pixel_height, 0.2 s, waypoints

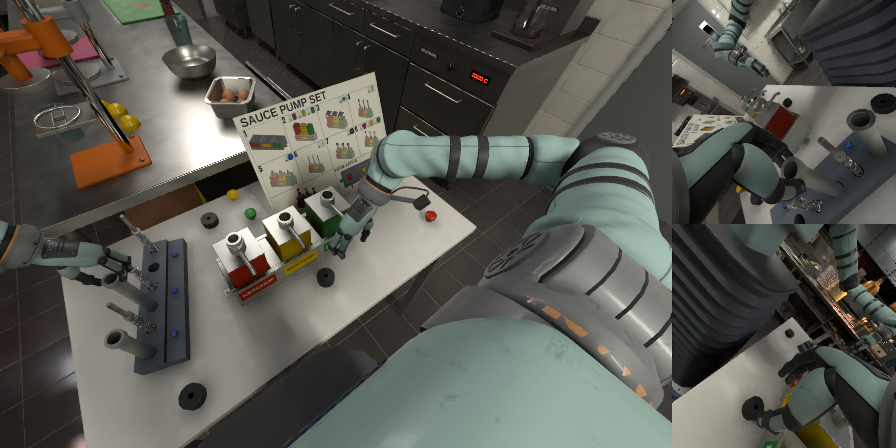R 47 483 307, 0 100 0, -78 0 -63, 49, tips 13 8 105, 18 70 106, 3 70 105. L -400 472 222, 0 100 0, -93 0 -36, 25, tips 13 -18 104, 18 -56 106, 3 -55 105. Base. Head -36 51. Camera 656, 2 80 60, 100 -3 0

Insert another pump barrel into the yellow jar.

R351245173500500500501t500500500i500499500m500500500 L093265230500500500485t501489498i499506498m500505499 B500500500
